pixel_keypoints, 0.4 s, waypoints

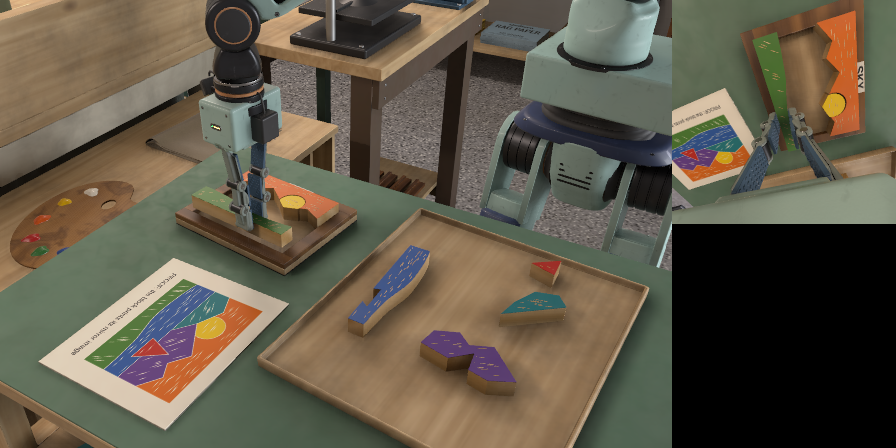R -122 -18 995, 1 83 56, 60 -45 66, 17. Base. Camera 601, 0 -83 -56

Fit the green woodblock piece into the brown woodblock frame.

R409370501411486507420477495 B500500500
